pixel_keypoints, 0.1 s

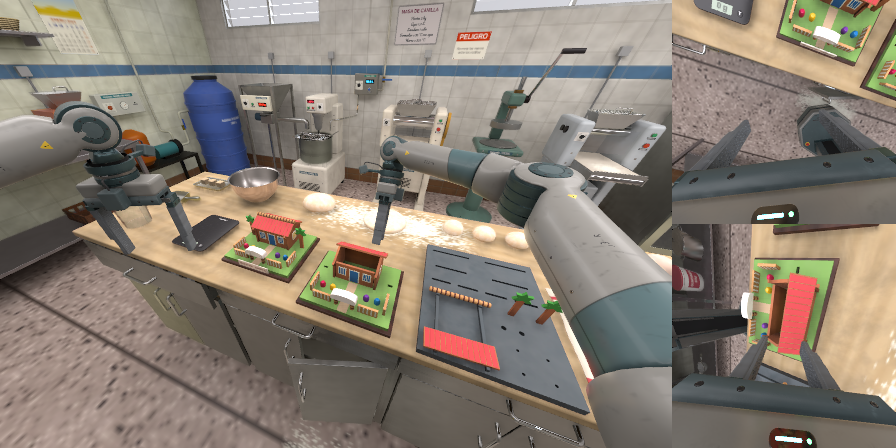R 130 43 688, -16 97 20, 33 -14 93, 60. L -409 50 520, 0 82 57, 100 -5 7, 128. Base. Camera 593, 0 -82 -58

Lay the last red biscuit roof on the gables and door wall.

R566476425555544432558529450 L297463499357528500290533500 B500500500
